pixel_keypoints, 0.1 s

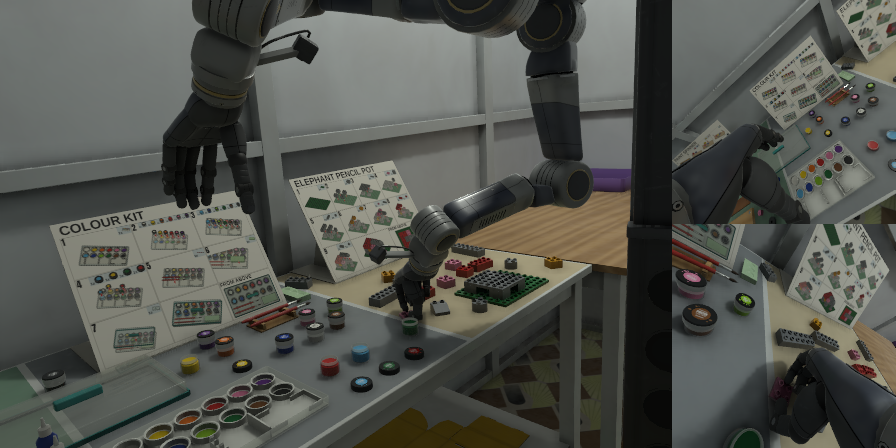R 153 192 1059, 9 97 21, -23 -19 96, 12, tips 17 28 106, 17 66 107, 6 43 74, -10 40 66, -21 39 60. L -141 -29 636, 9 97 21, 65 10 -75, 96, tips 15 12 123, 21 -106 124, 4 -106 125, -13 -107 122, -28 -104 102. Base. Camera 422, -9 -97 -21

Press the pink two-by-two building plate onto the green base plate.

R569555500576643497570633502t500500501i500500501m500500500l501500500 L373317500t500500500 B500500500
